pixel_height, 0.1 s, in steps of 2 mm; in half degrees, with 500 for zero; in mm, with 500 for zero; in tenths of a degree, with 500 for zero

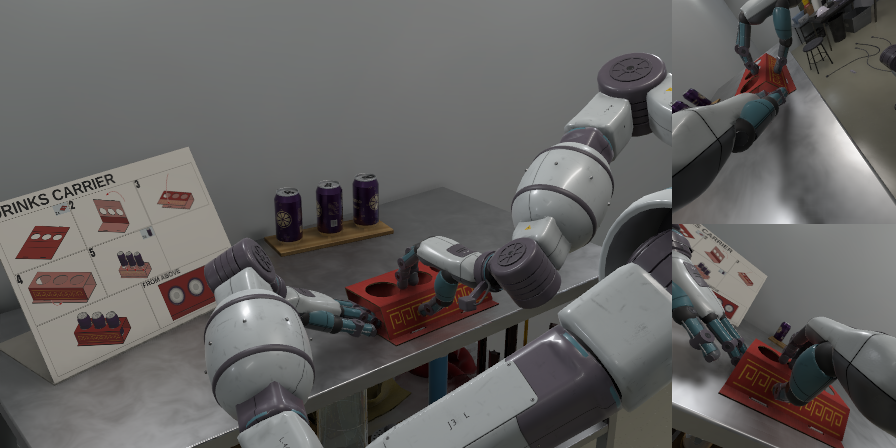R 125 671 1329, -34 82 46, -48 -57 67, 38, tips 21 30 153, 30 88 155, 6 88 155. L -44 755 1243, 6 99 8, -74 10 -67, 35, tips 73 -128 92, 37 -176 120, 6 -191 124. Base. Camera 1530, -1 37 93, 100 2 0

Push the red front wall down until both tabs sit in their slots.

R417296427505500503499t499500500m500499500 L320373378488501509485i500501501m501530526
